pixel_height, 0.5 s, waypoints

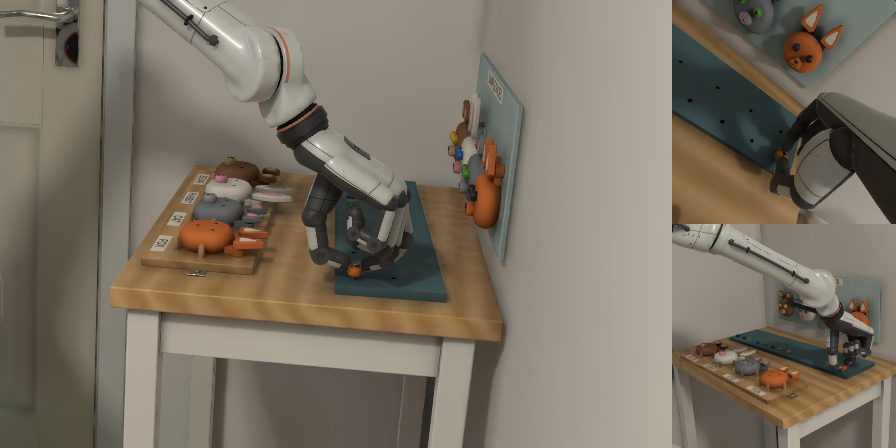R 62 451 1345, 0 100 0, 100 0 2, 2, tips 24 49 155, 26 82 157, 9 61 96, -14 57 86, -30 57 77. Base. Camera 460, 2 28 96, 100 -8 0

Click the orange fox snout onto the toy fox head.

R340235054500500501498t500503499i500497498m500503496r499502496l500501497
